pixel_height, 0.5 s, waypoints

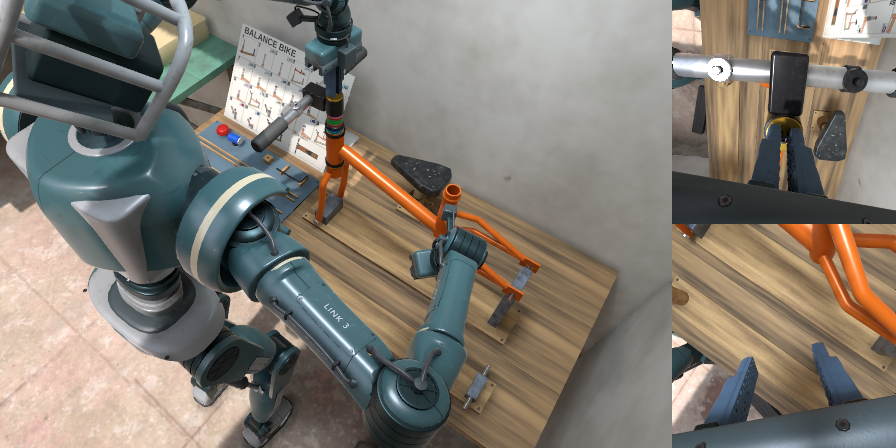R 191 846 481, -6 93 36, 98 0 17, 54. L -3 647 791, 0 100 0, 69 0 72, 8. Base. Camera 1106, 0 82 57, 100 0 0

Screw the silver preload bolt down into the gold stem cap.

R429268259 L333088458500626501492 B500500499
